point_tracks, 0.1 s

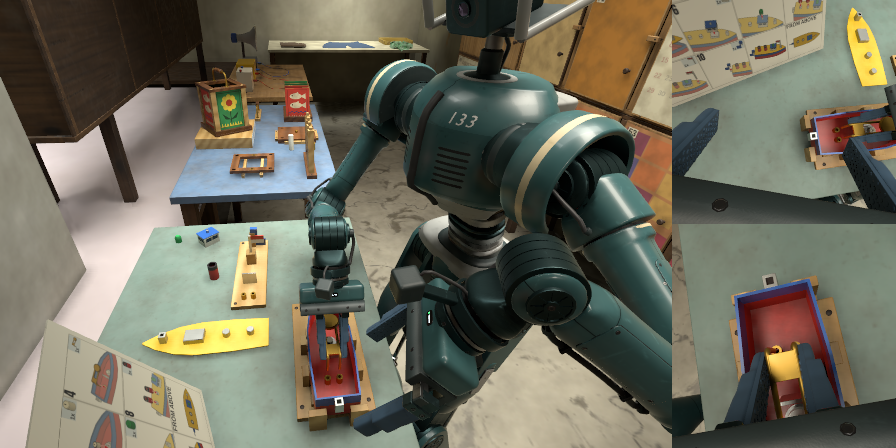R -5 225 662, 3 100 7, -99 4 -13, 26. L 43 169 423, -63 59 51, 18 -53 83, 110. Base. Camera 1441, 2 -84 -54
0: (329.8, 283.0, 0.654)
1: (344.8, 348.3, 0.665)
2: (319.3, 350.6, 0.659)
10: (456.5, 324.2, 0.362)
11: (377.4, 327.9, 0.477)
12: (366.7, 428.1, 0.369)
base: (0.000, 0.000, 0.000)

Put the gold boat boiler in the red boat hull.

0: (329.1, 286.1, 0.654)
1: (337.9, 351.4, 0.666)
2: (326.5, 352.5, 0.663)
